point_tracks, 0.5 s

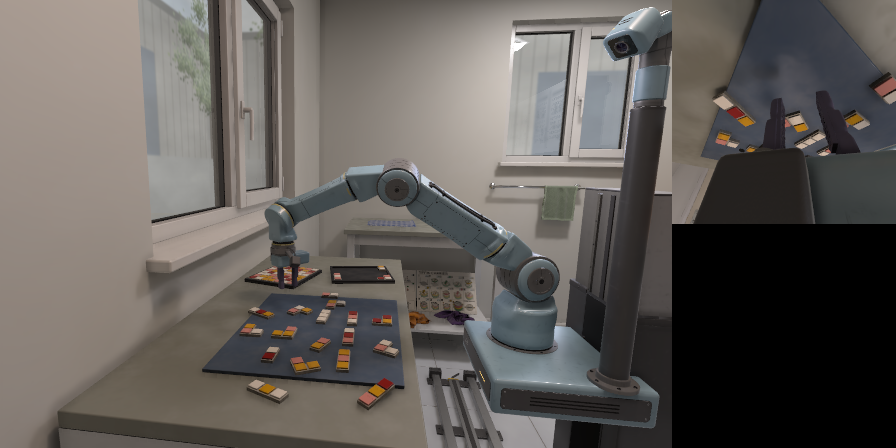R -149 168 1043, -2 99 14, 77 -8 64, 32. Base. Camera 386, 1 -99 -15
0: (282.1, 241.0, 1.026)
1: (274.0, 284.6, 1.027)
2: (290.0, 281.3, 1.060)
base: (0.000, 0.000, 0.000)

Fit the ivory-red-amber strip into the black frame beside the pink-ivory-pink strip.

0: (257.1, 249.1, 0.940)
1: (249.8, 297.4, 0.936)
2: (265.4, 292.2, 0.977)
